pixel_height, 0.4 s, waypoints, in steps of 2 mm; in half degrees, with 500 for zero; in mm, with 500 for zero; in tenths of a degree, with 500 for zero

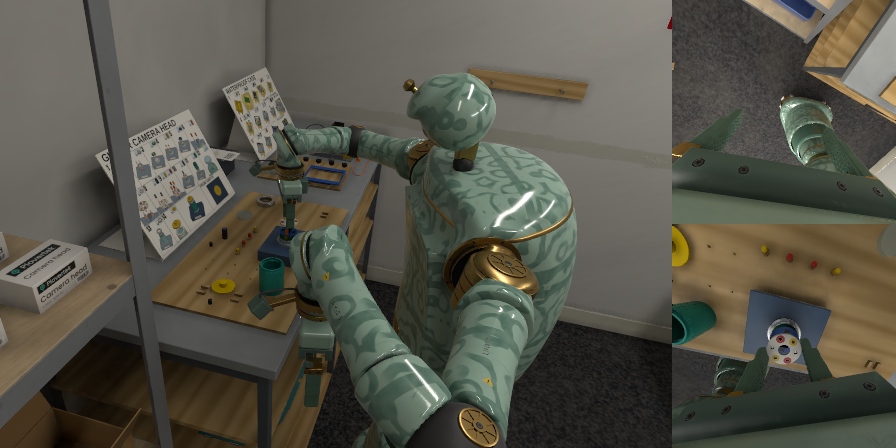R -75 613 1081, 1 100 0, -22 0 97, 46. L 9 565 530, 0 100 0, -1 0 100, 110. Base. Camera 1586, 4 50 87, 100 -8 0

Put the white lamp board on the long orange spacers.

R288220482500500500494 B500500500
